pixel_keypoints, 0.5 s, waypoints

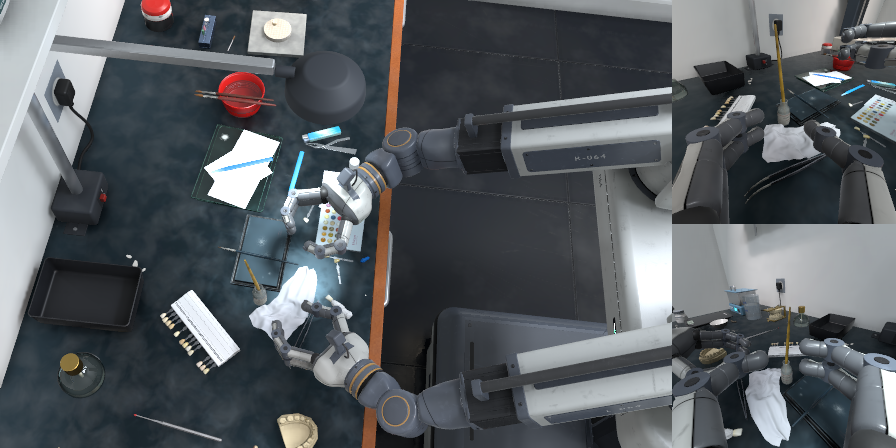R -67 26 1163, -76 61 -23, -65 -69 32, 30, tips 0 -24 130, 12 23 130, -12 23 131. L -67 158 1162, -68 -48 55, 72 -57 39, 44, tips 0 31 145, 12 -30 147, -12 -30 147. Camera 1180, 6 -47 -88

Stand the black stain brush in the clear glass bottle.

done
